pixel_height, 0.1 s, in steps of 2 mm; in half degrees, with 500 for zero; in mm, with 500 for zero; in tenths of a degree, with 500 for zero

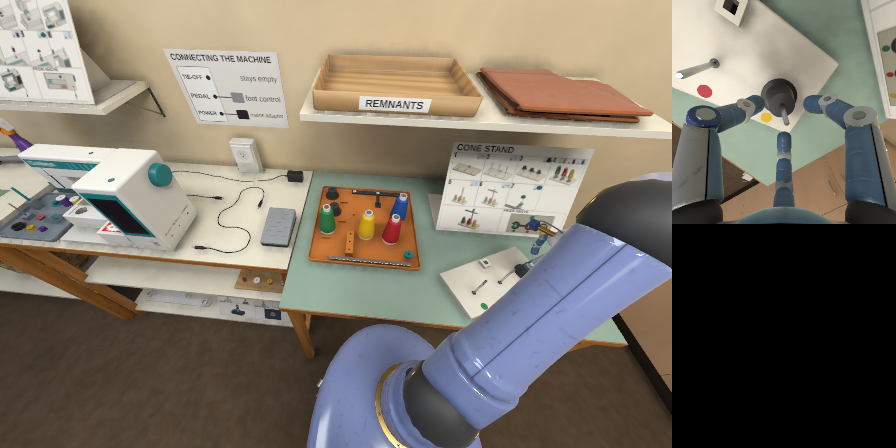R 576 579 346, 2 99 17, 93 -8 36, 48, tips 0 -32 147, 27 16 146, -27 16 146. Base. Camera 1469, 0 77 64, 100 0 0

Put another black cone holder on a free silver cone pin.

R541253462500500500501t500501500i501501500m500500500 B500500500
